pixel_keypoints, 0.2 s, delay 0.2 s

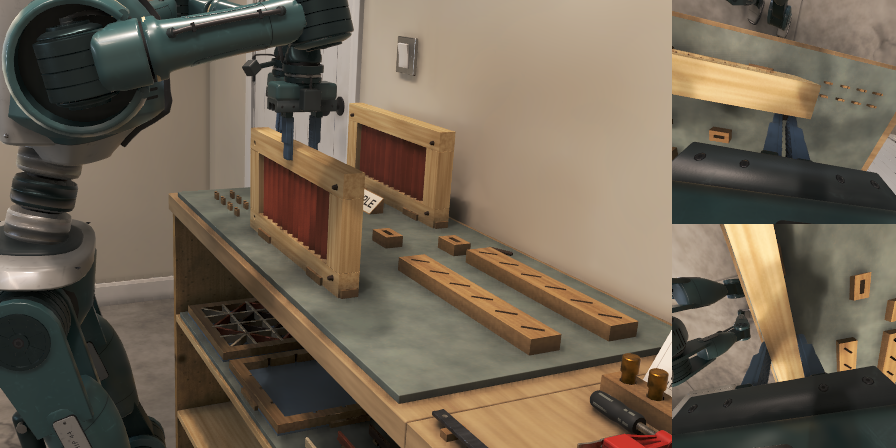R -62 -125 1450, -4 96 27, 90 -8 42, 35. L -105 -168 1628, -11 96 25, -40 -27 88, 7. Base. Camera 484, 4 -96 -27

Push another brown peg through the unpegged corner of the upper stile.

R466288500459392505469392495 L447279498440370496442373499 B500500500
